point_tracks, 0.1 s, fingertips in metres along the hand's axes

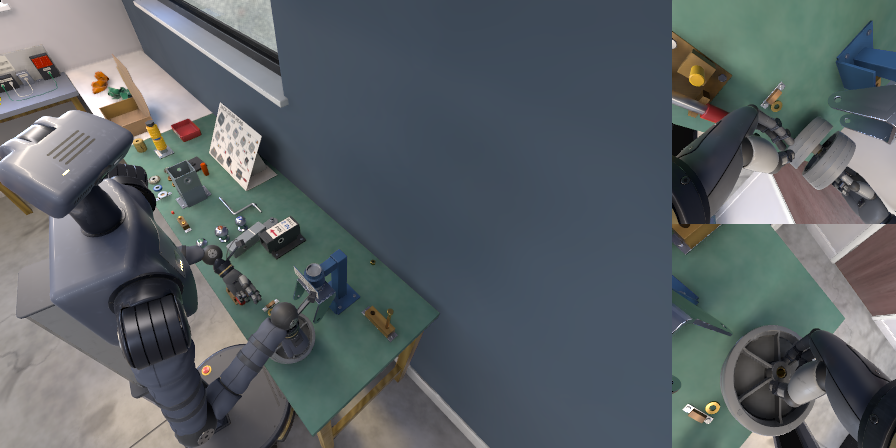R -144 365 1073, -41 23 88, 61 79 8, 16, tips 18 25 124, 15 68 125, 7 45 62, -10 43 56, -22 42 51. L -286 265 1184, 64 57 -51, -22 -50 -84, 3, tips 15 -38 125, 24 -56 125, 6 -56 125, -10 -40 66, -21 -39 60. Base. Camera 1178, -2 -65 -76
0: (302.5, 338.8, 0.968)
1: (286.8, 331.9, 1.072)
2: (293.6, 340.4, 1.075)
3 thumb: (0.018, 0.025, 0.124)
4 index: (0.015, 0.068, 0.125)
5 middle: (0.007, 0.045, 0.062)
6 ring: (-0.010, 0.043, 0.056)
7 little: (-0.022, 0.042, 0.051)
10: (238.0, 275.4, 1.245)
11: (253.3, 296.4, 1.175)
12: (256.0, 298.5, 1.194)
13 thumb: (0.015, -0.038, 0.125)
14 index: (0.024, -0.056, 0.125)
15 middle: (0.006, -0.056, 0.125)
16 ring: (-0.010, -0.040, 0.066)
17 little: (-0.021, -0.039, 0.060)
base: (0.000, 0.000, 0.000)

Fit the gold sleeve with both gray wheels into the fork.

0: (309.6, 349.6, 0.959)
1: (292.4, 338.0, 1.061)
2: (295.8, 343.0, 1.065)
3 thumb: (0.020, 0.067, 0.104)
4 index: (0.024, 0.025, 0.103)
6 ring: (-0.010, 0.044, 0.055)
10: (237.9, 275.5, 1.245)
11: (253.2, 296.5, 1.174)
12: (256.0, 298.6, 1.194)
13 thumb: (0.015, -0.037, 0.125)
14 index: (0.023, -0.056, 0.125)
